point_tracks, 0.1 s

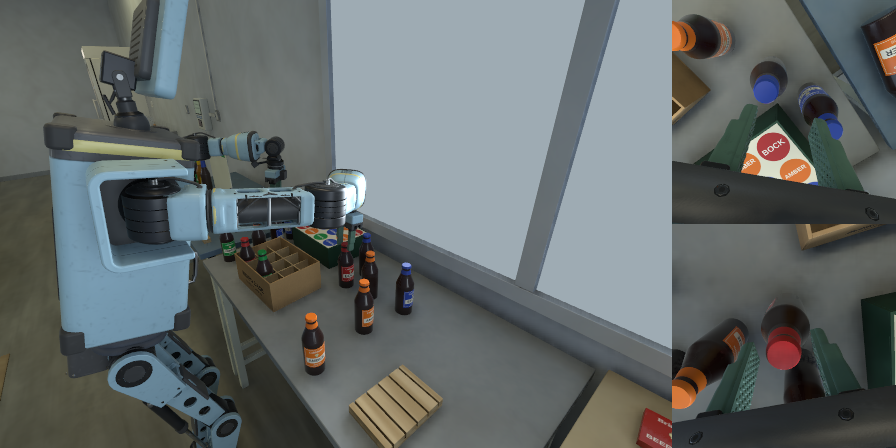R 31 69 1080, -4 93 36, -61 -31 73, 47. L -256 -123 1350, -6 89 44, 21 -42 88, 47. Base. Camera 1444, -3 -91 -42
0: (346.1, 209.8, 1.037)
1: (350.4, 246.6, 1.055)
2: (338.2, 239.6, 1.104)
10: (274.4, 166.9, 1.297)
11: (278.1, 191.6, 1.379)
12: (272.1, 197.0, 1.320)
base: (0.000, 0.000, 0.000)

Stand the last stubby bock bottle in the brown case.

0: (346.0, 210.5, 1.038)
1: (350.3, 247.2, 1.057)
2: (338.1, 240.3, 1.106)
10: (274.3, 166.9, 1.297)
11: (278.1, 191.6, 1.379)
12: (272.1, 196.9, 1.320)
